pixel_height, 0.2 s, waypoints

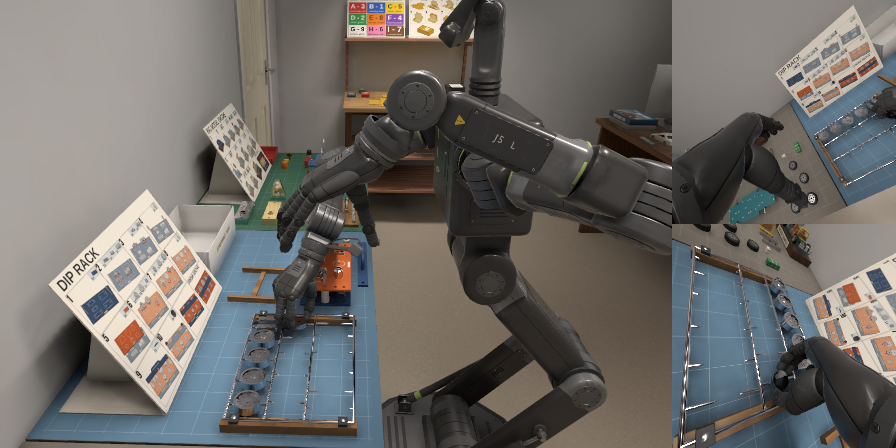R -79 657 935, 0 100 0, -66 0 -75, 29, tips 15 25 124, 23 69 126, 6 69 125, -10 40 66, -21 39 59. L -7 317 648, 0 100 0, 100 0 -4, 96, tips 15 12 123, 21 -106 124, 4 -106 125, -13 -107 122, -28 -104 102. Base. Camera 687, 0 42 91, 100 0 0

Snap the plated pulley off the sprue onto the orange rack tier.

R298320029500500500498t500502500i500497500m500498500r499500500l500500500 L330237370 B500500500
